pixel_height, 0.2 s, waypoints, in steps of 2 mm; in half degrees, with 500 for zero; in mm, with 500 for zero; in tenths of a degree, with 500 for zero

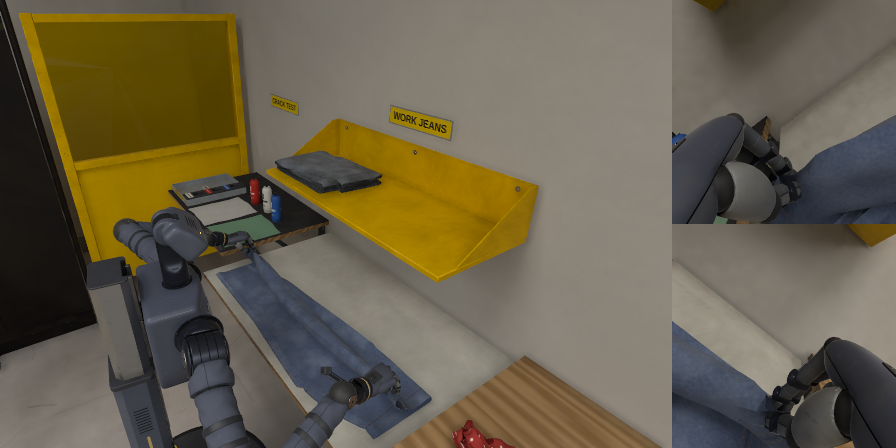R 155 985 896, 38 86 34, 64 -51 57, 0, tips 17 34 125, 22 49 125, 8 49 126, -13 47 121, -27 49 110. L -374 980 1659, 44 86 28, -72 52 -47, 0, tips 17 -41 124, 20 -55 127, 2 -47 125, -12 -47 122, -28 -49 109. Base. Camera 1832, 0 45 89, 100 -1 0

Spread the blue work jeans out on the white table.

R386383426500501500500t502531486i496482492m497490495r500500501l500501500 L251248430t501471486i500521491m502508496l500499500 B500500500
